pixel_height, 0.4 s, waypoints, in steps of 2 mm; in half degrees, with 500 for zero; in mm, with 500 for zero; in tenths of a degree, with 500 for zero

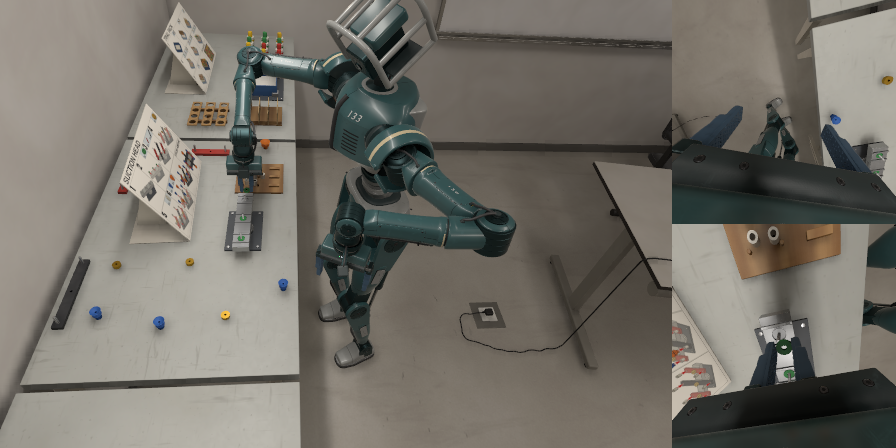R -231 1001 1111, 0 100 -1, 100 0 9, 21. L 80 880 660, 0 100 0, -94 0 35, 110. Base. Camera 1970, 5 72 69, 100 -7 0

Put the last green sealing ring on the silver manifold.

R243188482500501500497 L341276545
